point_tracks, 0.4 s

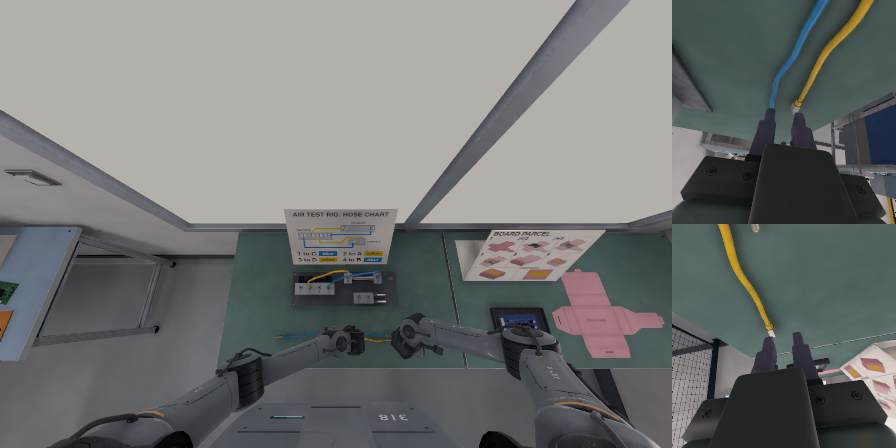R 346 455 891, 58 30 76, 3 -94 34, 24. L -62 461 892, -58 35 73, 12 93 -34, 24. Base. Head 0 69. Camera 1046, 0 -36 -93
0: (412.2, 340.4, 0.800)
1: (422.5, 343.5, 0.884)
2: (421.4, 331.3, 0.899)
10: (337.2, 339.7, 0.804)
11: (319.9, 344.8, 0.885)
12: (318.9, 332.6, 0.900)
base: (0.000, 0.000, 0.000)
head: (0.000, 1.200)

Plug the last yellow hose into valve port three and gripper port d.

0: (410.8, 340.8, 0.810)
1: (422.1, 344.1, 0.891)
2: (420.7, 332.0, 0.907)
10: (337.6, 339.7, 0.811)
11: (319.9, 345.1, 0.889)
12: (319.0, 333.0, 0.905)
head: (0.002, 1.200)
